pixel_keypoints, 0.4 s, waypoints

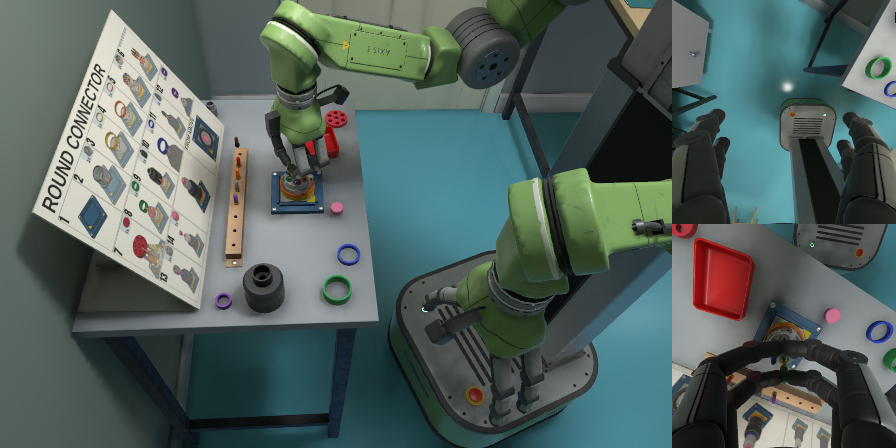R -65 -103 900, -4 58 81, 54 70 -47, 0, tips 18 -8 130, 18 6 130, -18 9 131, -18 -10 131. L 163 148 608, -4 58 81, -40 -75 52, 126, tips 18 74 147, 18 -74 147, -18 -74 147, -18 74 147. Base. Camera 749, 4 -58 -81

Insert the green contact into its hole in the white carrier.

R461336506459408506465419506t500501499i500498499m500496498r500504498 L668617500 B500500500
